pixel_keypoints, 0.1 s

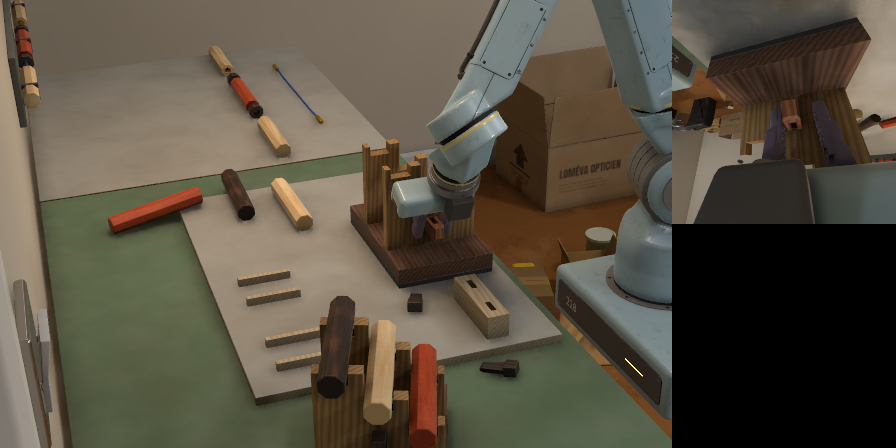R 147 1 1489, -9 64 77, -96 16 -24, 29. Camera 751, -4 -89 -45

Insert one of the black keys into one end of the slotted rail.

R622406497623490497590499497
